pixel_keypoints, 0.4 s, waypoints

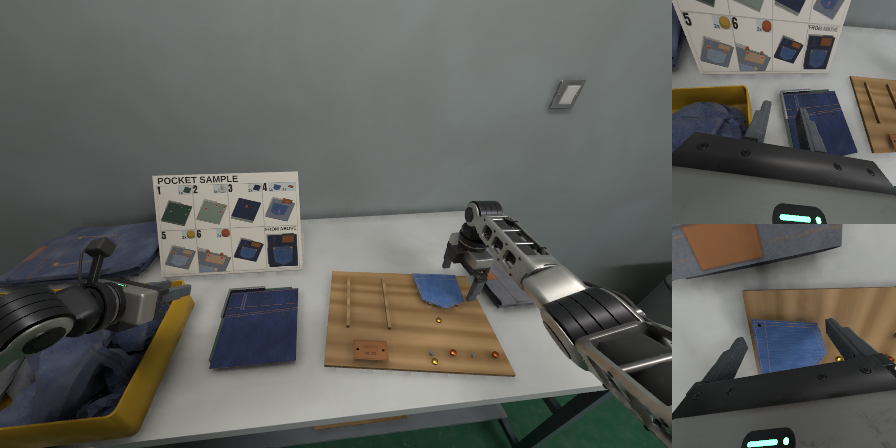R 333 151 682, 0 83 56, 16 55 -82, 110. L -320 127 495, 17 7 98, 97 13 -18, 36. Base. Camera 1361, 0 -82 -57

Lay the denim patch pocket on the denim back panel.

R630540519606565516632617519 L275616501 B500500500
